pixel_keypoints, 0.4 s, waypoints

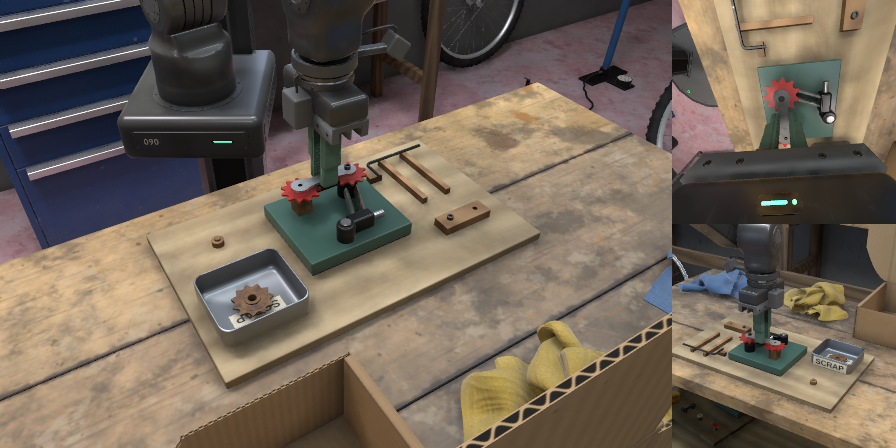R -14 -64 710, -1 77 64, 52 56 -65, 13. Camera 491, 0 -76 -65

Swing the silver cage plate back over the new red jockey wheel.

R488282498478404505497433491
